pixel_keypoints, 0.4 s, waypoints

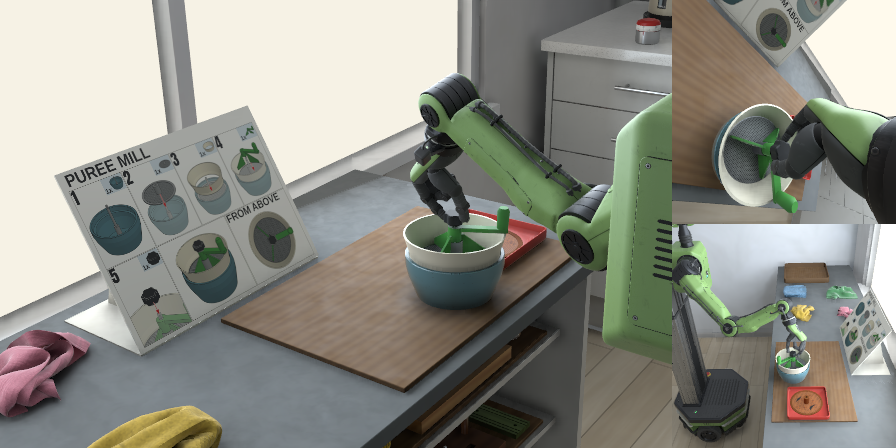R 185 -16 1560, 47 80 38, -56 -7 83, 20, tips 15 22 124, 15 71 125, 6 44 74, -10 40 66. Base. Camera 764, -5 -92 -40

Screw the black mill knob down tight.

R583390503619485506610484496t500505500i500492499m500500499r500500499 B500500500
